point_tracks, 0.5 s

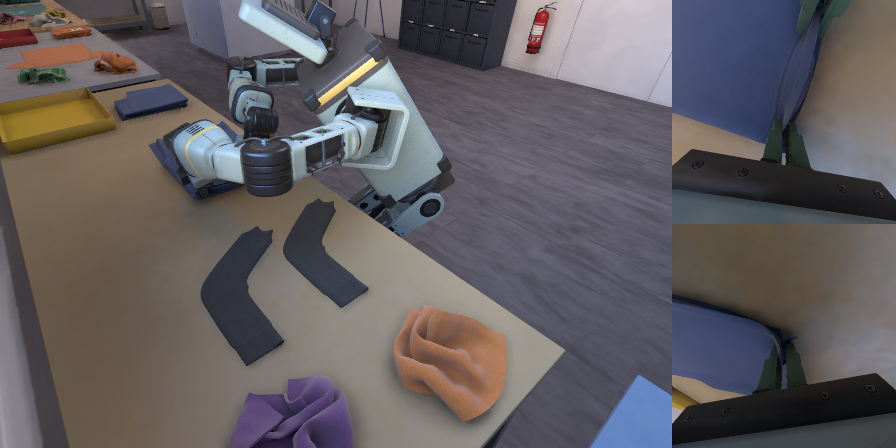R -284 -140 1167, -40 67 62, 58 71 -39, 8. L -384 -92 1108, -6 52 85, 59 70 -39, 7. Base. Camera 626, 0 -79 -61
0: (252.5, 145.7, 1.093)
1: (239.6, 174.2, 1.172)
2: (244.0, 180.3, 1.161)
10: (191.7, 164.1, 1.006)
11: (204.3, 194.4, 1.103)
12: (200.1, 188.2, 1.113)
base: (0.000, 0.000, 0.000)

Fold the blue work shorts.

0: (246.5, 132.2, 1.090)
1: (235.7, 164.2, 1.166)
2: (239.7, 169.1, 1.154)
10: (184.7, 149.3, 0.998)
11: (199.8, 182.6, 1.091)
12: (195.8, 177.3, 1.102)
